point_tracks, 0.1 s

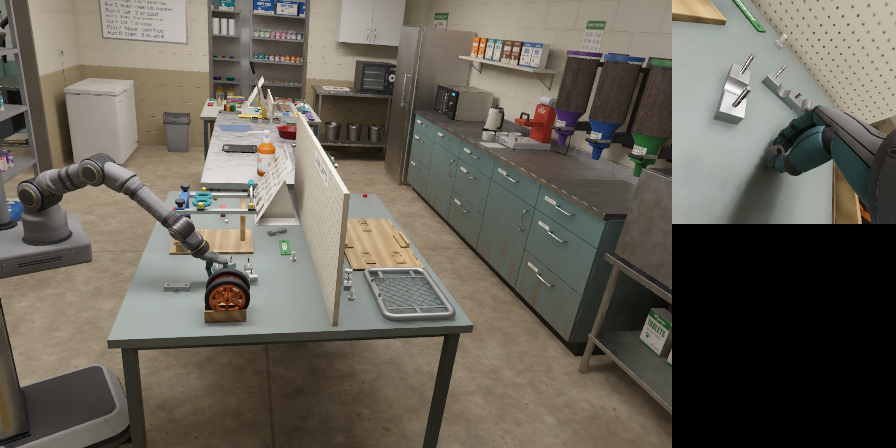R -394 184 1610, -7 92 38, 98 0 20, 14, tips 12 23 105, 17 50 105, 3 49 106. Base. Camera 831, 8 -92 -38
0: (216.2, 245.5, 1.564)
1: (211.6, 278.1, 1.606)
2: (222.2, 277.9, 1.613)
3: (0.012, 0.023, 0.105)
4: (0.017, 0.050, 0.105)
5: (0.003, 0.049, 0.106)
base: (0.000, 0.000, 0.000)

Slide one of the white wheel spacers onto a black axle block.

0: (216.2, 245.6, 1.564)
1: (213.8, 278.1, 1.608)
2: (220.0, 278.0, 1.612)
3: (0.013, 0.031, 0.103)
4: (0.017, 0.044, 0.105)
5: (0.003, 0.049, 0.105)
